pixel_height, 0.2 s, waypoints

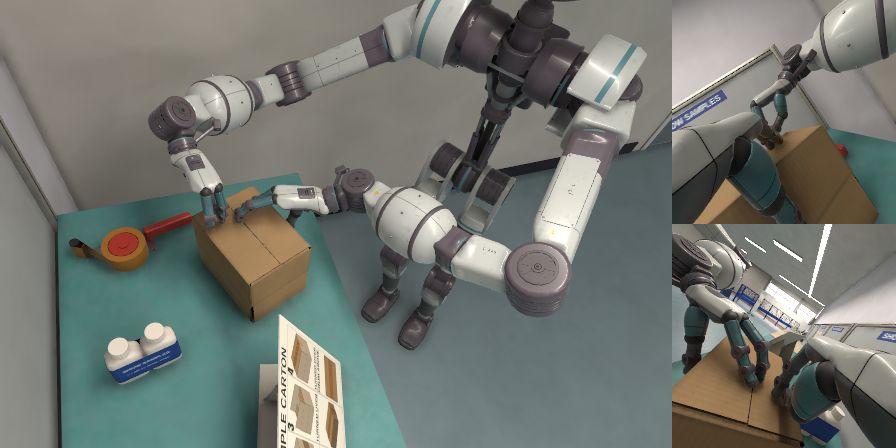R -184 932 702, 18 91 -38, 43 -42 -80, 0, tips 21 62 145, 35 56 151, 5 62 153. L -70 975 741, -57 81 -11, 80 58 16, 119, tips 22 14 152, 30 -130 153, 6 -131 154. Base. Camera 1137, 9 79 61, 99 -11 0

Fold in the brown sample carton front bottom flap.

R214219203500500500500t503514494i494492496m501493497 L264221160500500499500t499500500i500500500m500501500 B500500500
